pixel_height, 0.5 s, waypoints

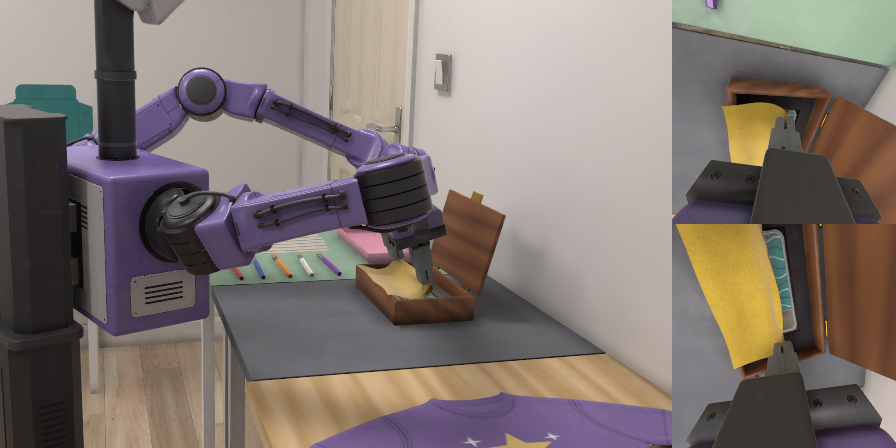R 172 430 1509, 24 96 16, 93 -28 25, 2. L 130 431 1668, 29 96 -3, 93 -28 24, 2. Base. Camera 508, 1 22 98, 100 -3 0

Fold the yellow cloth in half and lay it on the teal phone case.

R445293041501500498501 L414269041500500498501 B500500500
